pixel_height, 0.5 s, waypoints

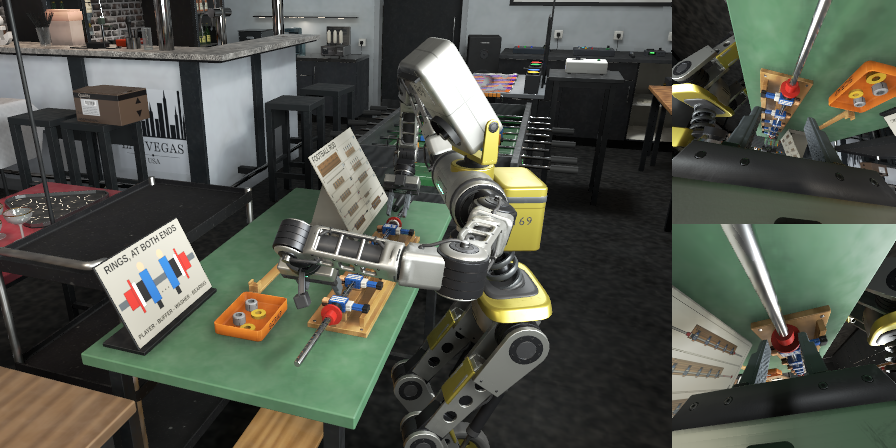R 190 668 1736, -21 77 -61, 94 0 -33, 40. L -32 570 1062, 21 77 61, -94 0 33, 60. Base. Camera 740, 0 38 93, 100 0 0

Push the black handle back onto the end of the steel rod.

R399188086529501490512 L321285171 B500500500
